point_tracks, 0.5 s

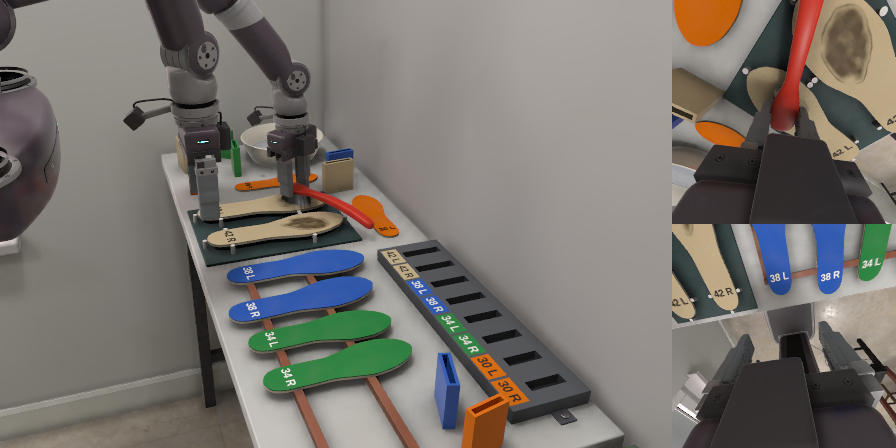R -205 -41 1027, 0 89 46, 33 43 -84, 94. L -84 -76 1339, 2 90 44, -65 34 -68, 36. Base. Camera 598, 0 -89 -46
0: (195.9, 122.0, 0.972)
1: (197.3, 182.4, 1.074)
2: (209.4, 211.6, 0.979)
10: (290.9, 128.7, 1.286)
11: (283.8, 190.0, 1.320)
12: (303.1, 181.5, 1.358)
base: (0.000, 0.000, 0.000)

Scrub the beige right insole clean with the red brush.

0: (195.6, 122.0, 0.971)
1: (197.0, 182.4, 1.074)
2: (209.1, 211.6, 0.978)
10: (273.2, 130.4, 1.283)
11: (268.7, 191.2, 1.319)
12: (285.4, 183.9, 1.351)
